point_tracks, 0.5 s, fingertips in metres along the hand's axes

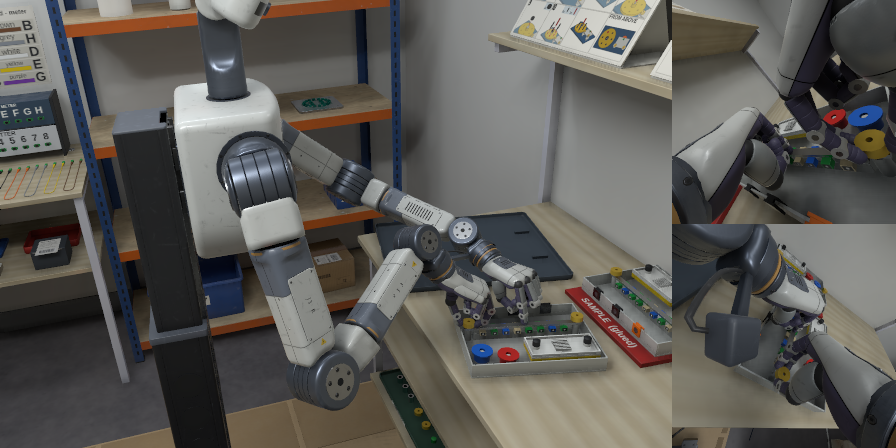R 273 199 1296, 6 89 45, 100 -5 -4, 15, tips 14 33 123, 24 59 124, 7 65 125, -10 41 57, -22 41 52. L 392 197 1296, 34 94 -2, -45 18 87, 0, tips 21 -44 81, 18 -46 124, 6 -43 75, -10 -40 66, -22 -38 60. Base. Camera 814, -6 -90 -44
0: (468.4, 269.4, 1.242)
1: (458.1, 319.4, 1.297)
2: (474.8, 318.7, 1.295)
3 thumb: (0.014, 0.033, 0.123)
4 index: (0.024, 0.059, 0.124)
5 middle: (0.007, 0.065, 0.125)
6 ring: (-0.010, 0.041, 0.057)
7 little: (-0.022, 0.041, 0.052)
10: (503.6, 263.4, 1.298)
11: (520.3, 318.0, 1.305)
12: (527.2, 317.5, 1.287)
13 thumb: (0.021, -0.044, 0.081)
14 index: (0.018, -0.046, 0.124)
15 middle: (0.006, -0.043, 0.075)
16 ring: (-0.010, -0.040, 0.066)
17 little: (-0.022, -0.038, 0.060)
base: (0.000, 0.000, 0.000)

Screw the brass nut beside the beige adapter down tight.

0: (469.8, 270.3, 1.241)
1: (462.7, 320.2, 1.295)
2: (472.6, 320.4, 1.292)
3 thumb: (0.019, 0.051, 0.117)
4 index: (0.022, 0.052, 0.122)
5 middle: (0.005, 0.051, 0.119)
6 ring: (-0.011, 0.043, 0.056)
7 little: (-0.021, 0.041, 0.052)
10: (503.2, 268.7, 1.304)
11: (518.9, 323.0, 1.312)
12: (525.8, 322.8, 1.295)
14 index: (0.020, -0.035, 0.119)
